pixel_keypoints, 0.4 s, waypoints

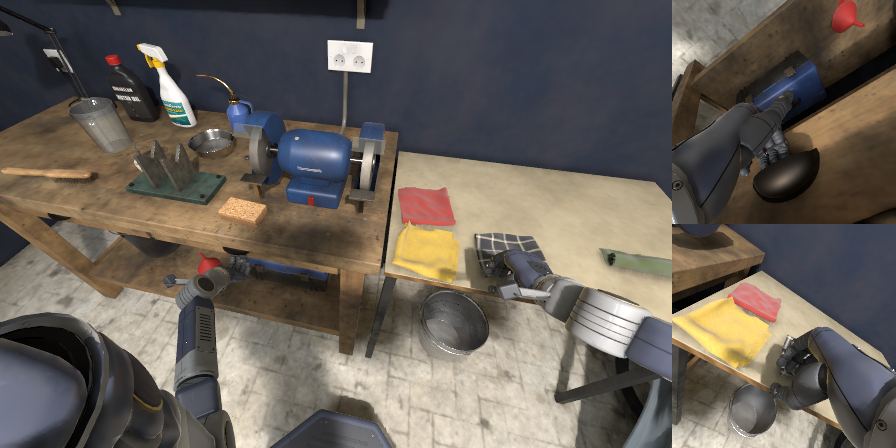R 343 122 586, -8 46 88, 20 -86 47, 24, tips 15 27 125, 21 66 126, 4 67 125, -13 66 121, -27 69 109. L -309 82 835, 11 -74 66, 0 -67 -74, 0, tips 64 -96 80, 19 -33 102, 5 -36 100, -10 -34 97, -22 -31 72. Base. Head 12 48. Camera 1408, 0 -67 -74

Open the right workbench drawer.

R694553500655598498654565503t500500499i500501500m500501500l500500500 L385586492t500500500i500499501m500500500r500500500l500500500 B500500500 E500500
